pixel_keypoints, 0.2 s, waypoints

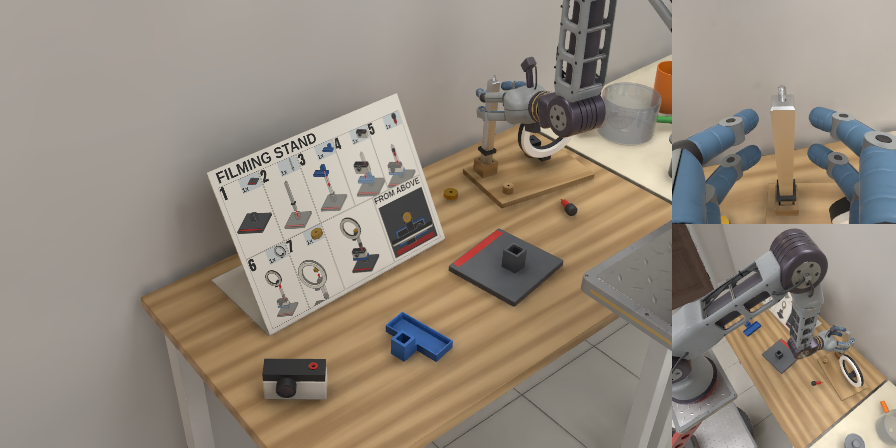R 323 -255 1703, -40 -23 89, 90 -28 33, 42, tips 18 -29 147, 18 29 147, -18 29 147, -18 -30 147. Camera 1030, -2 -80 -60

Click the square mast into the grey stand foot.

R690321503647316505664309501t500511500i500488500m500488500r500512500
